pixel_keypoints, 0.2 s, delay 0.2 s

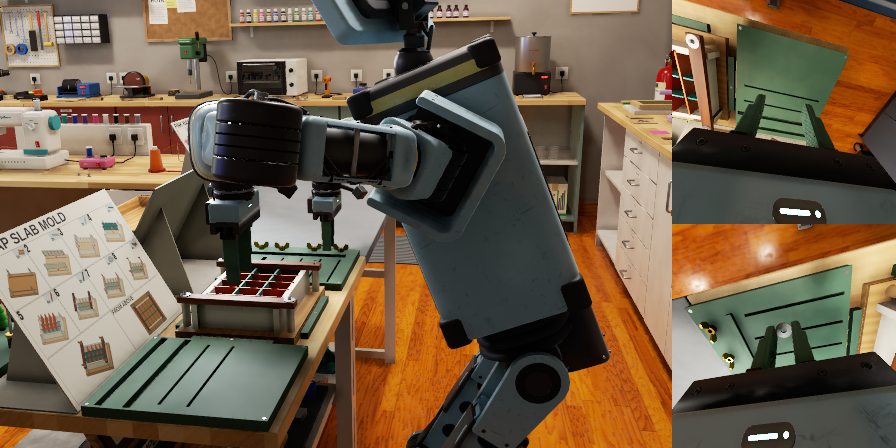R -18 47 1716, 2 96 27, -19 27 -94, 21. L -156 73 1162, 3 96 26, -19 26 -95, 50. Base. Camera 555, -2 -96 -26

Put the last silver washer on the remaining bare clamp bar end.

R480449447482524442481528453 L398458500
